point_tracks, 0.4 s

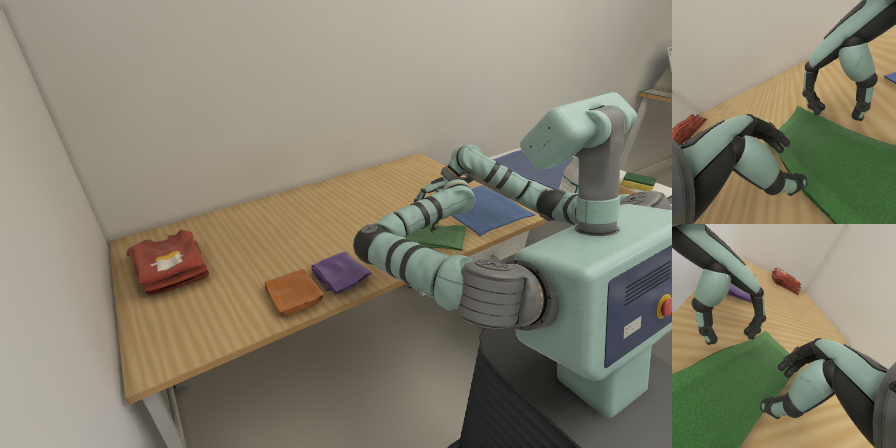R 305 -43 1281, -4 95 31, -99 -7 8, 41, tips 13 12 105, 18 66 105, 3 66 105. L 272 7 1208, 14 67 73, 83 32 -46, 42, tips 13 -12 104, 18 -66 105, 4 -67 105. Base. Camera 1523, -4 -84 -55
0: (432.6, 173.5, 1.243)
1: (437.8, 210.4, 1.279)
2: (418.7, 209.1, 1.284)
3: (0.013, 0.012, 0.105)
4: (0.018, 0.066, 0.105)
5: (0.003, 0.066, 0.105)
10: (424.0, 197.4, 1.120)
11: (432.7, 228.5, 1.194)
12: (413.9, 222.1, 1.222)
13: (0.013, -0.012, 0.104)
14: (0.018, -0.066, 0.105)
15: (0.004, -0.067, 0.105)
base: (0.000, 0.000, 0.000)

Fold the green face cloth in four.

0: (431.5, 174.0, 1.244)
1: (437.1, 210.7, 1.279)
2: (418.0, 209.8, 1.283)
3: (0.013, 0.012, 0.104)
4: (0.018, 0.067, 0.105)
10: (425.1, 197.5, 1.120)
11: (433.6, 228.5, 1.195)
12: (414.5, 222.3, 1.222)
13: (0.012, -0.012, 0.104)
